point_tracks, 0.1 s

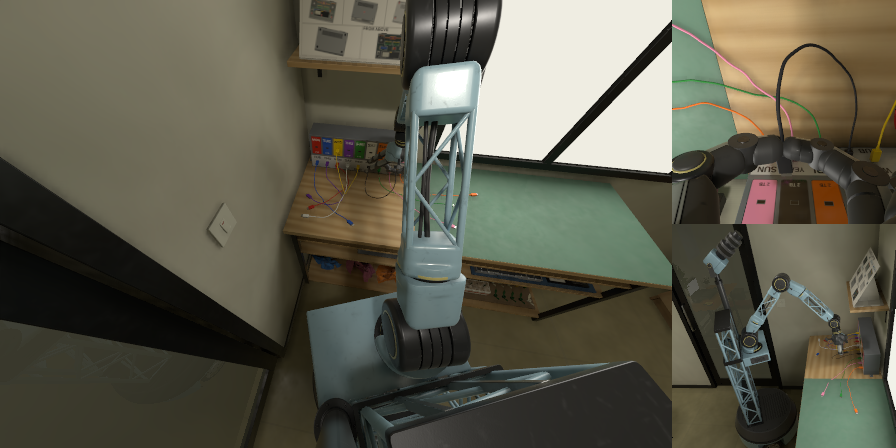R 270 -236 1015, 9 44 90, -96 -19 19, 0, tips 0 -13 158, 30 126 155, 0 8 161, -30 124 157. Base. Camera 1626, 0 -58 -82
0: (399.0, 151.8, 0.908)
1: (396.7, 171.3, 1.013)
2: (392.3, 170.6, 1.017)
3: (0.000, -0.013, 0.158)
4: (0.030, 0.126, 0.155)
5: (0.000, 0.008, 0.161)
6: (-0.030, 0.124, 0.157)
base: (0.000, 0.000, 0.000)

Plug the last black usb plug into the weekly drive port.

0: (398.2, 146.7, 0.945)
1: (395.5, 165.4, 1.053)
2: (391.2, 165.2, 1.055)
3: (0.000, -0.009, 0.156)
5: (0.000, 0.002, 0.157)
6: (-0.030, 0.126, 0.156)
